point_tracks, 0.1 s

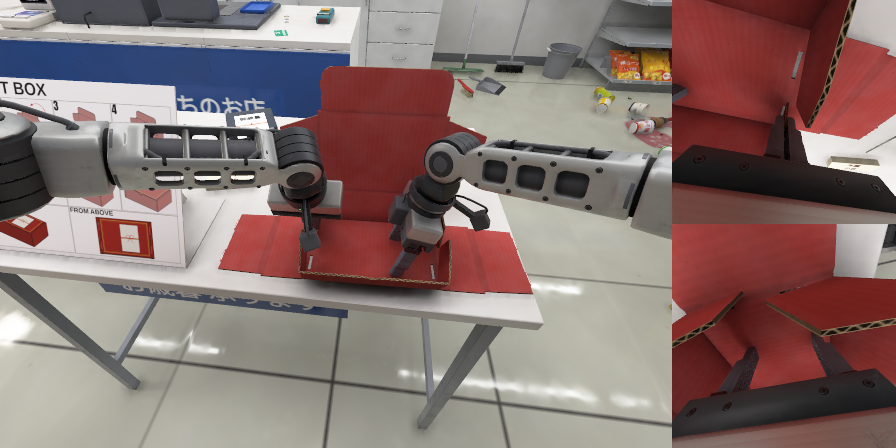R 109 50 589, -24 67 70, -10 70 -70, 75. L -42 -4 602, 4 38 92, -100 -7 7, 3. Base. Head 8 45. Camera 1268, 0 -71 -71
0: (424.3, 203.7, 0.505)
1: (394.7, 231.9, 0.622)
2: (396.3, 272.0, 0.556)
10: (304.0, 190.5, 0.491)
11: (306.0, 220.6, 0.602)
12: (318.3, 221.5, 0.601)
base: (0.000, 0.000, 0.000)
head: (0.139, 0.787)

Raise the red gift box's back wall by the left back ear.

0: (422.7, 211.6, 0.517)
1: (394.4, 237.8, 0.634)
2: (395.1, 277.6, 0.568)
10: (305.6, 192.9, 0.495)
11: (307.4, 223.5, 0.606)
12: (320.2, 224.5, 0.604)
head: (0.137, 0.786)
